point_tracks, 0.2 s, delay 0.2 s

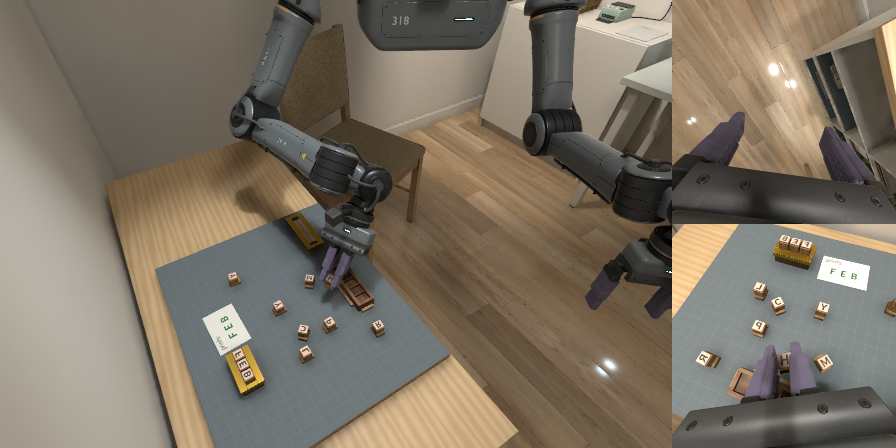R -10 109 779, -37 91 18, -87 -41 29, 18. L 504 140 669, -8 77 64, -99 -14 4, 94. Base. Camera 710, -2 -71 -70
0: (352.1, 222.9, 0.758)
1: (337.9, 280.8, 0.774)
2: (321.9, 272.5, 0.785)
10: (666.5, 253.9, 0.592)
11: (589.8, 298.0, 0.671)
12: (656.3, 307.7, 0.666)
base: (0.000, 0.000, 0.000)

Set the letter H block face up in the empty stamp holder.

0: (389.1, 238.9, 0.732)
1: (357.4, 286.8, 0.770)
2: (351.3, 279.7, 0.779)
10: (666.5, 254.0, 0.592)
11: (589.7, 298.1, 0.671)
12: (656.2, 307.8, 0.666)
